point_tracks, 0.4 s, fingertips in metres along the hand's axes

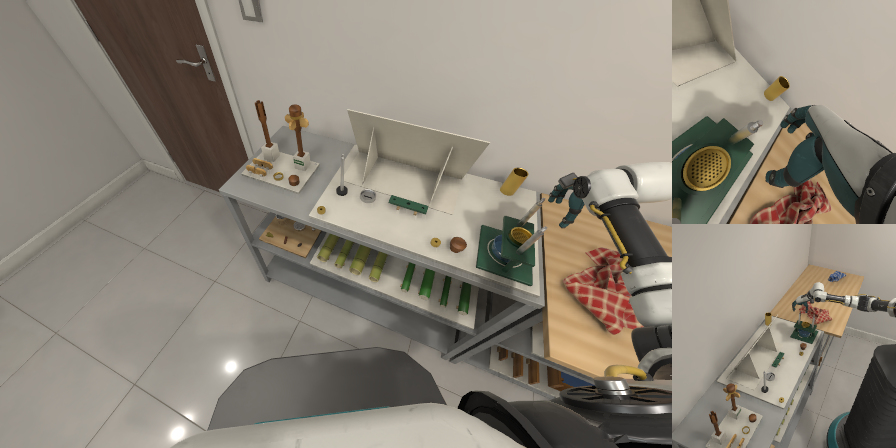R 598 -36 692, 9 62 78, 27 -77 58, 73, tips 14 3 124, 24 91 125, 6 90 125, -10 40 66, -21 39 59. Base. Camera 705, 0 -61 -79
0: (588.9, 175.2, 0.599)
1: (563.2, 223.0, 0.665)
2: (555.1, 197.3, 0.720)
3 thumb: (0.014, 0.003, 0.124)
4 index: (0.024, 0.091, 0.125)
5 middle: (0.006, 0.090, 0.125)
6 ring: (-0.010, 0.040, 0.066)
7 little: (-0.021, 0.039, 0.059)
base: (0.000, 0.000, 0.000)

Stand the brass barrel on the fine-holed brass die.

0: (589.4, 175.6, 0.598)
1: (563.5, 223.4, 0.665)
2: (555.5, 197.7, 0.719)
base: (0.044, -0.024, 0.001)
